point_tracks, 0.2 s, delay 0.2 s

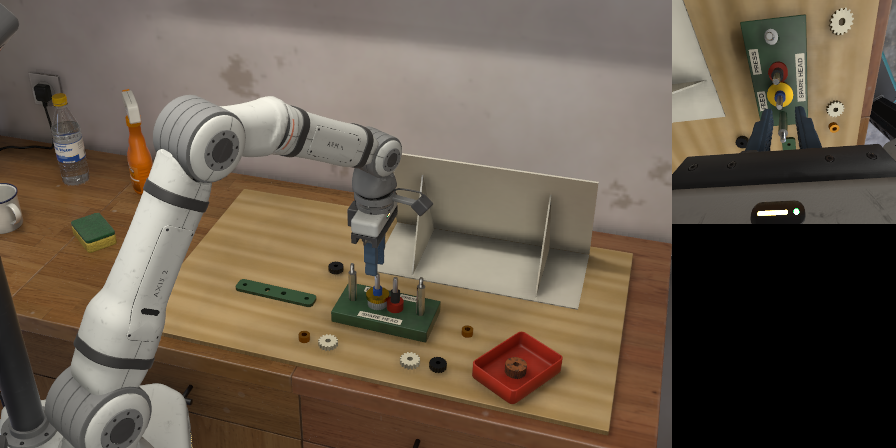R 68 69 1607, 2 83 55, -36 52 -77, 26. Base. Camera 1077, -2 -83 -55
0: (373.9, 204.6, 1.540)
1: (378.1, 254.8, 1.625)
2: (369.5, 269.3, 1.589)
base: (0.000, 0.000, 0.000)

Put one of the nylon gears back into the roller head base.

0: (339.0, 219.0, 1.495)
1: (346.9, 266.8, 1.586)
2: (333.6, 288.4, 1.536)
